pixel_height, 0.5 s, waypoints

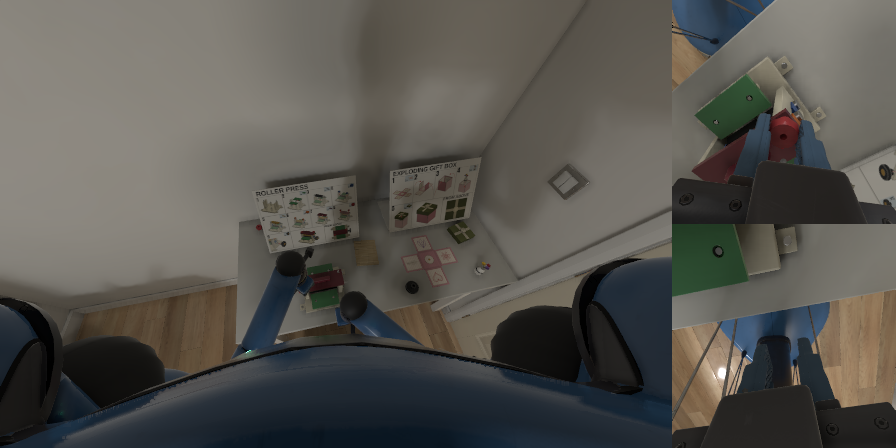R 48 848 133, 0 100 0, 98 0 20, 28. L -121 789 225, 0 100 0, -82 0 57, 27. Base. Camera 941, 0 85 53, 100 0 0

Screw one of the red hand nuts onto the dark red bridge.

L303286147500500500473
